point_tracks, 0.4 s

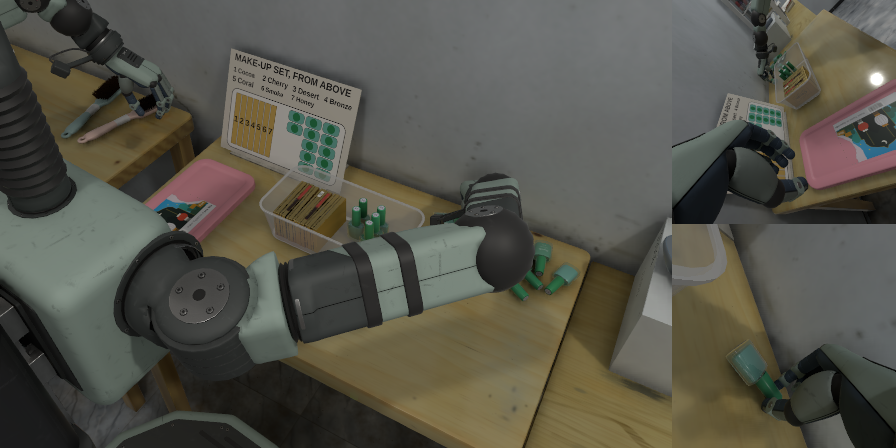R 247 -11 1105, 11 60 79, 2 -80 60, 6, tips 12 25 105, 13 50 107, 6 37 62, -8 34 55. L -339 -205 1080, 2 70 71, -99 -8 10, 23, tips 12 -22 104, 18 -57 105, 4 -57 106, -11 -57 102. Base. Camera 795, -1 -70 -71
0: (472.4, 174.5, 1.010)
1: (468.2, 222.8, 1.098)
2: (466.5, 211.8, 1.113)
3: (0.012, 0.025, 0.105)
4: (0.013, 0.050, 0.107)
5: (0.006, 0.037, 0.062)
6: (-0.008, 0.034, 0.055)
10: (131.6, 50.5, 0.995)
11: (137.6, 109.7, 1.082)
12: (160.1, 111.0, 1.078)
13: (0.012, -0.022, 0.104)
14: (0.018, -0.057, 0.105)
15: (0.004, -0.057, 0.106)
16: (-0.011, -0.057, 0.102)
base: (0.000, 0.000, 0.000)

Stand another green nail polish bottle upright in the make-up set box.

0: (472.2, 175.4, 1.012)
1: (467.9, 223.1, 1.100)
2: (466.4, 213.1, 1.114)
3: (0.012, 0.026, 0.104)
4: (0.013, 0.048, 0.105)
5: (0.006, 0.036, 0.062)
6: (-0.008, 0.034, 0.054)
10: (132.0, 50.5, 0.995)
11: (137.8, 109.6, 1.083)
12: (160.6, 111.0, 1.078)
13: (0.013, -0.021, 0.104)
16: (-0.011, -0.056, 0.102)
